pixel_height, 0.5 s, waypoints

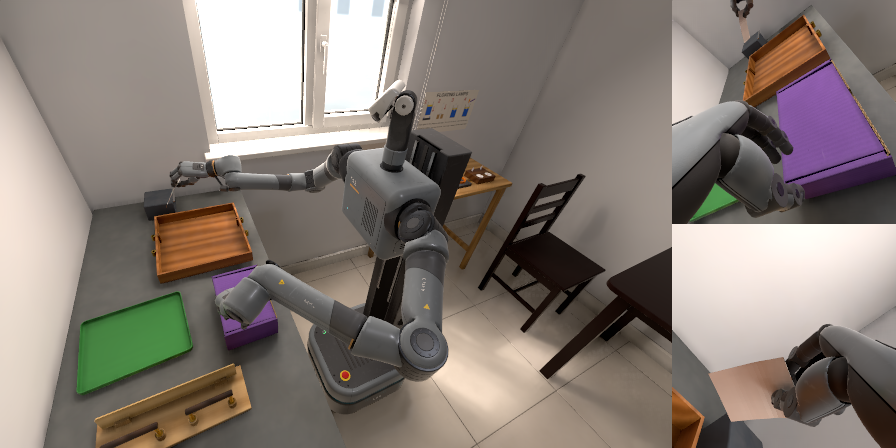R -559 661 1014, -72 69 7, -66 -64 -40, 0, tips 17 42 122, 24 58 124, 6 52 124, -14 43 56. L -197 718 476, -1 100 0, 65 1 -76, 35, tips 17 -21 124, 26 -72 125, 6 -73 125, -13 -40 66. Base. Camera 860, 5 62 78, 100 -9 0

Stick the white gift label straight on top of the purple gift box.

R187199194505495503501t501509496i500495498m500495497r500500500 L238317142500500500501t500500500i500500500m500500500r500500500 B500500500
